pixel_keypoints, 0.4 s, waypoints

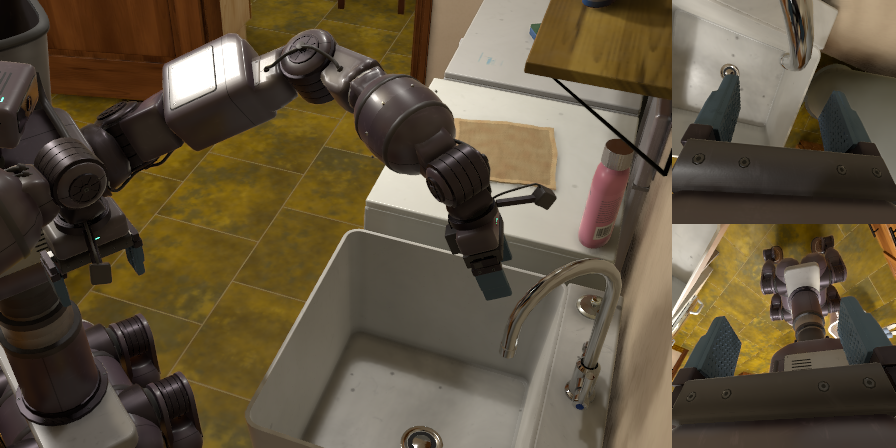R -320 70 1070, 0 75 66, -82 37 -43, 94. L 238 71 1172, 41 79 45, -18 55 -81, 76. Camera 2029, 0 -75 -66

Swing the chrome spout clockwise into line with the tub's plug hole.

R245474500 L652546518697659512681604516
